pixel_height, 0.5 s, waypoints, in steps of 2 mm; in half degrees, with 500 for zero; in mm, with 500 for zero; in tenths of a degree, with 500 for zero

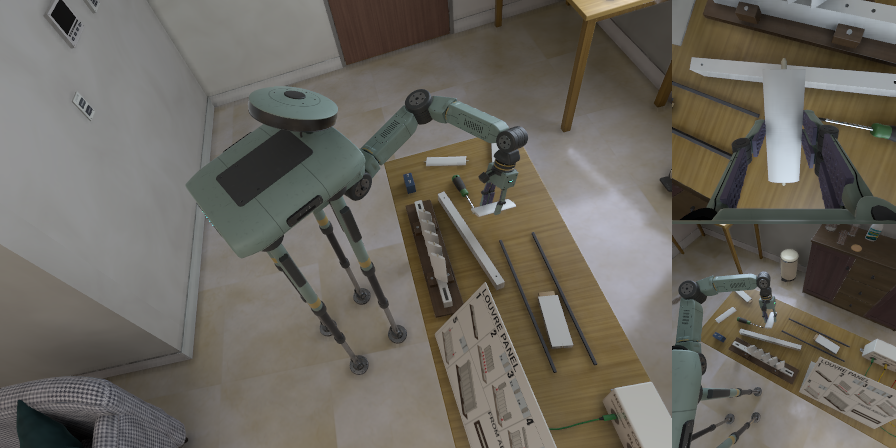R 213 1252 892, -26 92 -28, -44 14 88, 45. Base. Camera 2170, -21 79 58, 97 26 0

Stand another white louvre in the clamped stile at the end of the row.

R459191489457487548484 B500500500
